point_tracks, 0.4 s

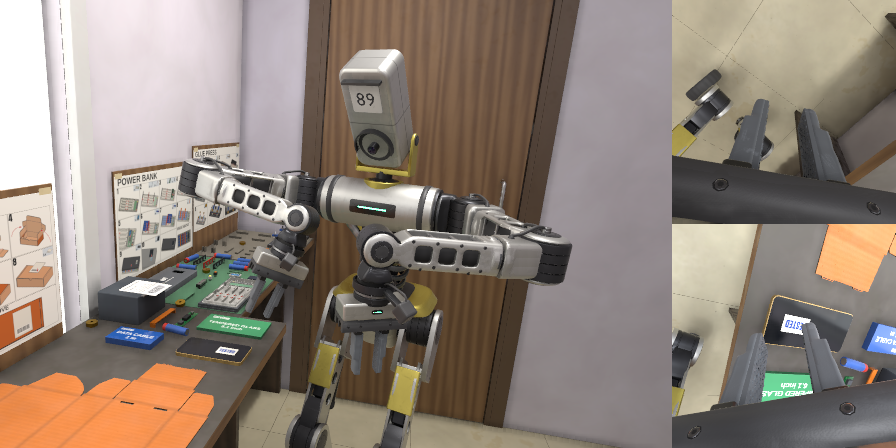R -161 178 918, -43 90 7, -82 -37 -43, 31. L 51 237 737, -7 97 23, -96 0 -28, 27. Base. Camera 515, 7 -97 -23
0: (282.8, 256.5, 0.910)
1: (269.2, 310.9, 0.929)
2: (247.4, 304.1, 0.907)
10: (371.8, 297.1, 0.709)
11: (352.3, 364.8, 0.730)
12: (378.5, 362.4, 0.743)
base: (0.000, 0.000, 0.000)

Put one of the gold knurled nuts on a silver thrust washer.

0: (266.3, 258.1, 0.917)
1: (250.6, 311.8, 0.934)
2: (228.9, 301.6, 0.924)
10: (371.8, 297.0, 0.710)
11: (352.2, 364.7, 0.730)
12: (378.5, 362.3, 0.743)
